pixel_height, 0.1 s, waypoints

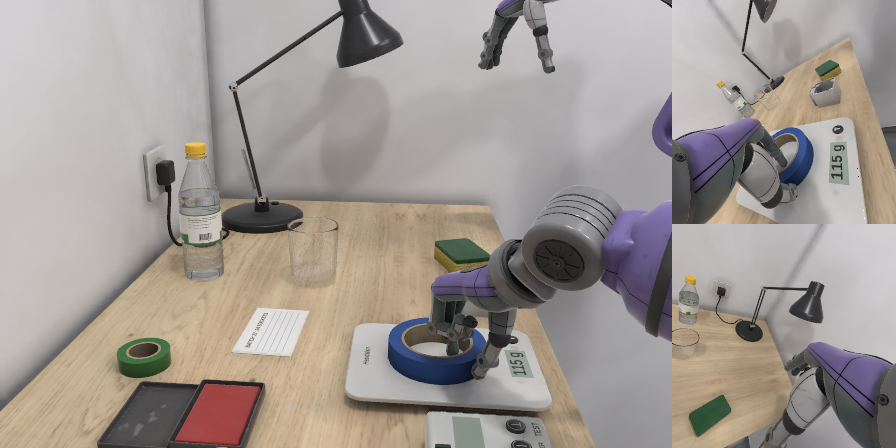R 283 69 1011, 0 100 0, -63 0 78, 96, tips 15 -12 123, 21 106 124, 4 106 125, -13 107 122. L 142 355 607, -8 99 10, 50 13 -85, 15, tips 15 -25 124, 15 -67 125, 6 -43 70, -10 -41 62. Camera 399, 0 31 95, 100 0 0

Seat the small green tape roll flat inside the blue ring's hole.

R515062330 L438318084501485502498t500498500i500501500m500499504r500501504
